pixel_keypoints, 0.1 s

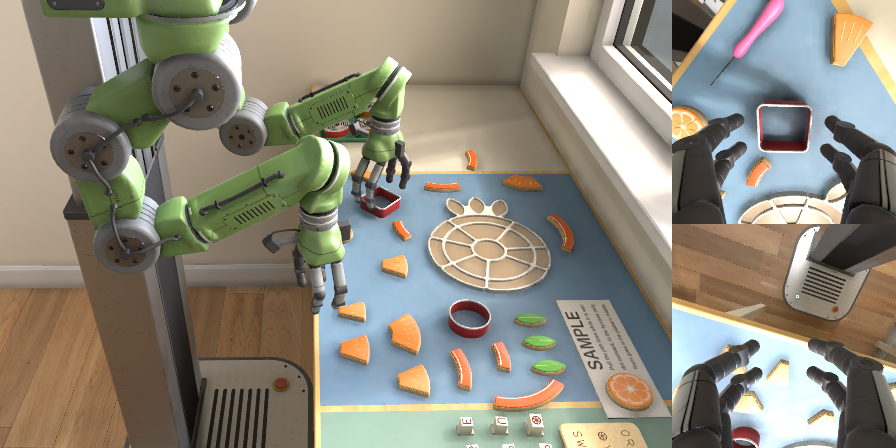R -30 115 1114, -1 80 60, -35 -56 75, 53, tips 18 -34 146, 18 35 146, -18 35 146, -18 -35 147. L 98 -73 1412, -1 81 59, 67 -43 60, 90, tips 19 53 147, 18 -53 147, -18 -53 147, -18 53 147. Base. Camera 825, 2 -80 -60

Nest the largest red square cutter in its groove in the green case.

R482516500490620498475577502t500500500i500500500m500499500r500500500 L547379502558437501528465503t500497500i500502500m500502500r500497500
